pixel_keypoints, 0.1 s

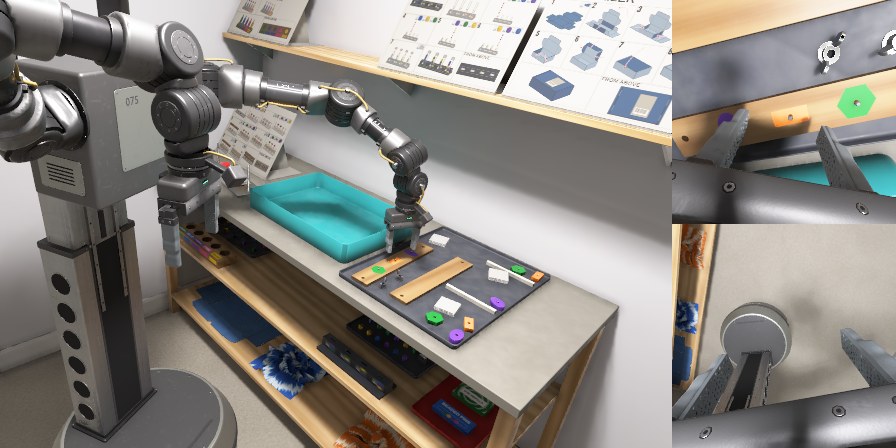R -230 28 767, -8 89 44, -24 41 -88, 110. L 193 67 1408, -6 89 45, -95 9 -31, 70. Base. Camera 733, 9 -89 -44

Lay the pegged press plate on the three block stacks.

R354420500 L568478501547531510577534491
